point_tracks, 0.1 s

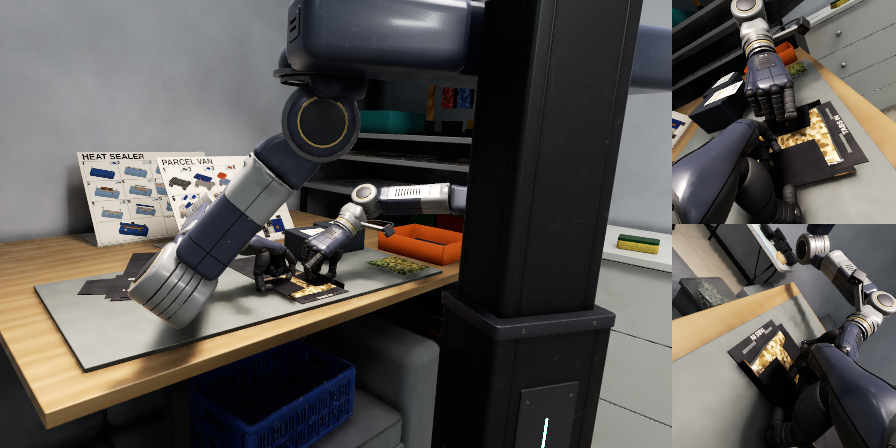R -47 136 1081, -33 92 18, -58 -5 -81, 23, tips 18 18 107, 17 69 105, 6 44 71, -10 40 63, -21 39 57. L -124 140 1027, 24 95 19, -60 30 -74, 28, tips 16 -17 108, 16 -75 109, 6 -43 75, -10 -40 66, -21 -39 59. Base. Camera 363, 4 -98 -20
0: (332.1, 233.7, 1.059)
1: (320.8, 280.2, 1.098)
2: (309.3, 281.2, 1.063)
3: (0.018, 0.018, 0.107)
4: (0.017, 0.069, 0.105)
5: (0.006, 0.044, 0.071)
6: (-0.010, 0.040, 0.063)
7: (-0.021, 0.039, 0.057)
10: (264.9, 234.7, 1.005)
11: (271.9, 290.0, 1.009)
12: (286.7, 281.5, 1.045)
13: (0.016, -0.017, 0.108)
14: (0.016, -0.075, 0.109)
15: (0.006, -0.043, 0.075)
16: (-0.010, -0.040, 0.066)
17: (-0.021, -0.039, 0.059)
base: (0.000, 0.000, 0.000)

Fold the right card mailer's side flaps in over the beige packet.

0: (331.1, 235.7, 1.057)
1: (317.4, 282.5, 1.088)
2: (310.9, 283.1, 1.068)
3: (0.017, 0.033, 0.103)
4: (0.018, 0.063, 0.104)
5: (0.006, 0.044, 0.069)
6: (-0.010, 0.040, 0.061)
7: (-0.020, 0.039, 0.055)
10: (266.6, 234.5, 1.007)
11: (276.2, 288.2, 1.018)
12: (286.2, 282.4, 1.042)
13: (0.017, -0.031, 0.104)
14: (0.018, -0.063, 0.103)
15: (0.006, -0.043, 0.072)
16: (-0.010, -0.040, 0.063)
17: (-0.021, -0.039, 0.057)
